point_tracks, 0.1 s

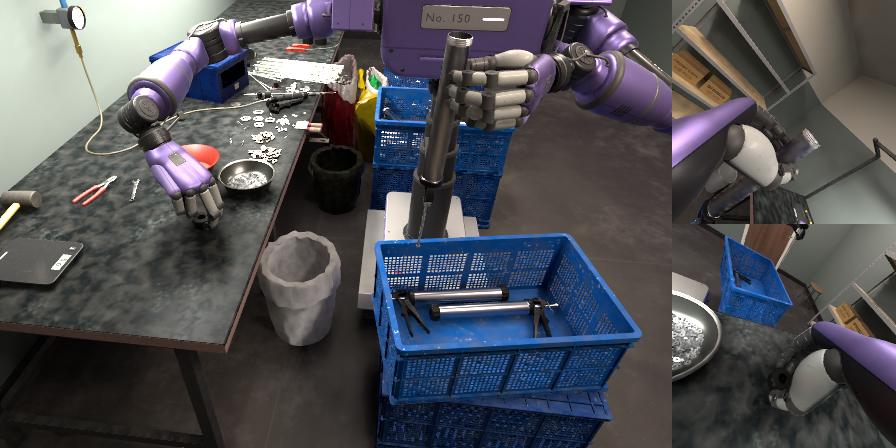R -407 -23 1415, 0 79 62, 80 37 -47, 52, tips 26 42 217, 42 119 219, 11 121 219, -18 72 101, -38 72 91. L 253 -313 981, -100 -4 2, 4 -61 79, 44, tips 27 -46 218, 37 -116 219, 7 -116 219, -22 -115 213, -48 -115 191. Camera 1635, 0 -79 -62
0: (193.4, 182.1, 1.341)
1: (193.0, 211.1, 1.432)
2: (208.8, 219.7, 1.398)
3: (0.026, 0.042, 0.217)
4: (0.042, 0.119, 0.219)
5: (0.011, 0.121, 0.219)
6: (-0.018, 0.072, 0.101)
7: (-0.038, 0.072, 0.091)
10: (512.7, 75.9, 0.979)
11: (452.7, 68.9, 1.006)
12: (457.8, 79.8, 0.956)
13: (0.027, -0.046, 0.218)
14: (0.037, -0.116, 0.219)
15: (0.007, -0.116, 0.219)
16: (-0.022, -0.115, 0.213)
17: (-0.048, -0.115, 0.191)

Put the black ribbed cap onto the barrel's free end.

0: (191.0, 170.6, 1.318)
1: (192.0, 201.9, 1.404)
2: (205.1, 208.3, 1.379)
3: (0.028, 0.070, 0.210)
4: (0.039, 0.104, 0.216)
5: (0.011, 0.107, 0.215)
6: (-0.017, 0.073, 0.099)
7: (-0.038, 0.073, 0.089)
10: (520.8, 74.9, 0.992)
11: (461.9, 69.6, 1.017)
12: (465.5, 78.1, 0.978)
13: (0.032, -0.075, 0.210)
14: (0.036, -0.100, 0.215)
15: (0.007, -0.109, 0.216)
16: (-0.021, -0.111, 0.212)
